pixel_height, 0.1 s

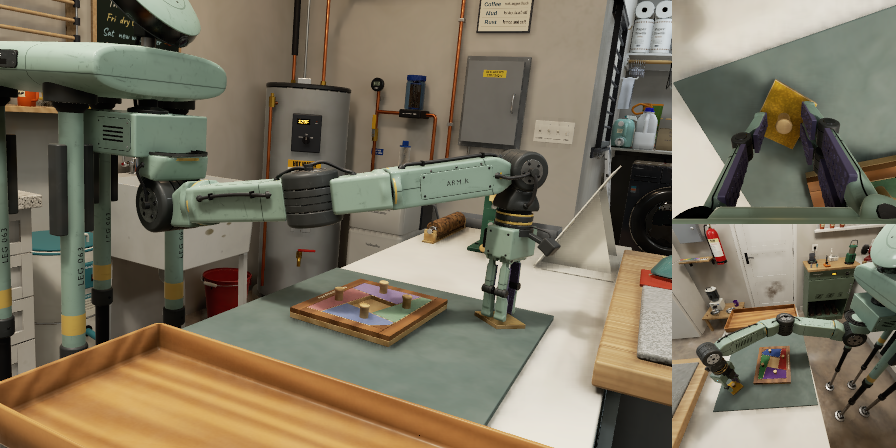R 323 319 983, 0 100 0, -74 0 -68, 38. Base. Camera 360, 1 19 98, 100 -7 0

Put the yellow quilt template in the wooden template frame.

R501305041500500500462 B500500500
